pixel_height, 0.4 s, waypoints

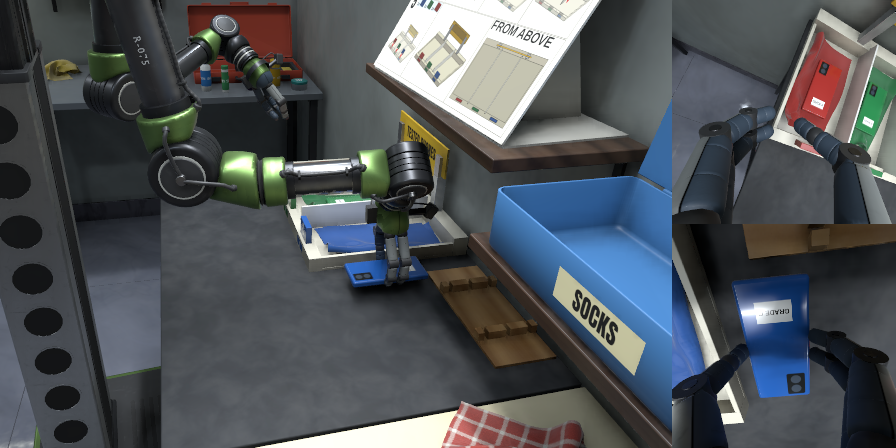R 118 582 921, 4 100 0, 24 -1 -97, 64, tips 0 -47 145, 12 34 146, -12 34 146. L -127 461 1460, 48 87 12, 52 -17 -84, 21, tips 0 20 145, 12 -18 146, -12 -18 146. Base. Camera 625, 2 47 88, 100 -3 0

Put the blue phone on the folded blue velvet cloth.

R386254059500500500485t500525497i500480496m500480496 L280112164500500500501t500500500i500500500m500500500 B500500500
